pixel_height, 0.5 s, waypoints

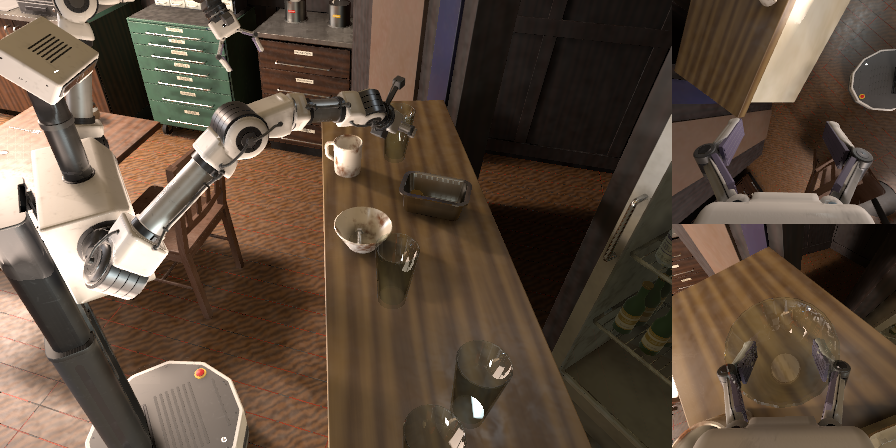R 170 669 1161, 44 62 66, 82 2 -57, 71. L -257 571 1365, 48 86 -18, -82 36 -45, 96. Camera 779, 0 66 75, 100 0 0

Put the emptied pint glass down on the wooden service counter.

R397132094498500498490 L245060207500500500500
